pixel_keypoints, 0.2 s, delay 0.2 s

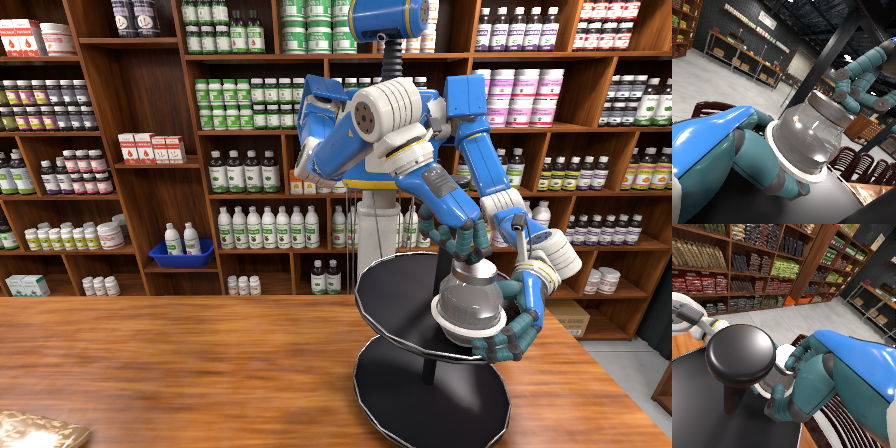R 165 43 468, 18 80 58, 50 44 -75, 17, tips 17 24 106, 17 69 108, 6 44 73. L 192 144 472, -95 30 5, -8 -42 90, 72, tips 15 -4 124, 21 -91 125, 4 -90 125. Base. Camera 581, -1 -92 -40

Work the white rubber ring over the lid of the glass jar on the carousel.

R607427491605526492626546480t500500500i500500500m500500501 L709609500618619486641674516t502490500i500511501m500500500 B500500500
